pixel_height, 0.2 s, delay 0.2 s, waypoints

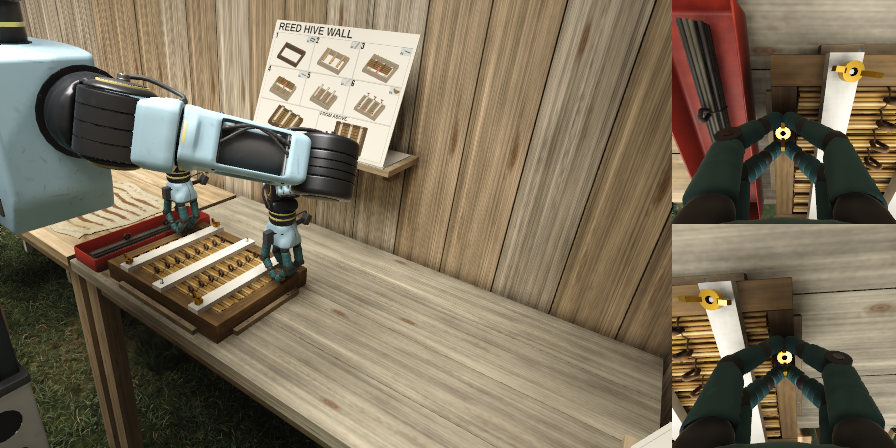R -88 566 886, 0 100 0, 79 0 -62, 0, tips 19 -7 130, 19 7 131, -19 9 130, -19 -6 130. L -377 566 1089, 0 100 0, 81 0 -58, 0, tips 19 6 131, 19 -9 131, -19 -8 131, -19 7 131. Base. Camera 633, 3 44 90, 100 -7 0

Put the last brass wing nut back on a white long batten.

R261259101t500512495i500481490m500483492r500516491 L190216100500508500500t500492496i500513493m500513493r500487493 B500500500
